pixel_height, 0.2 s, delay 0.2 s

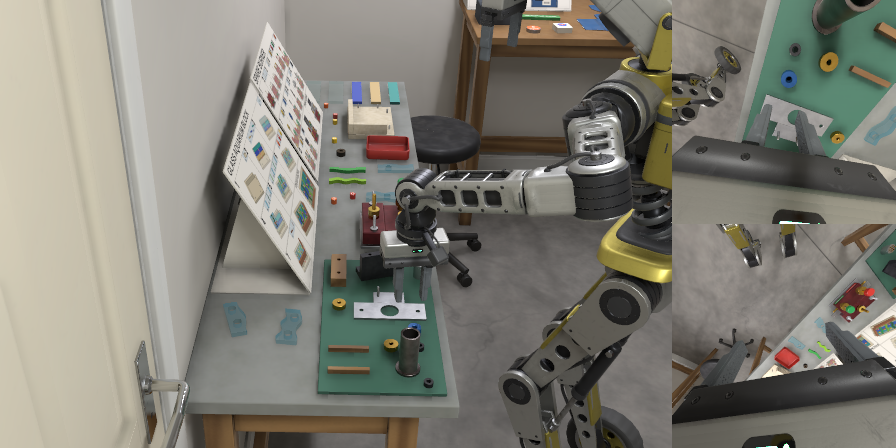R 349 526 1572, 0 100 0, -62 0 -78, 110. L 142 818 1100, 0 100 0, -99 0 -12, 34. Camera 889, 1 52 85, 100 -1 0

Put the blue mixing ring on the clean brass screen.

R498046363 L414313053500500500500
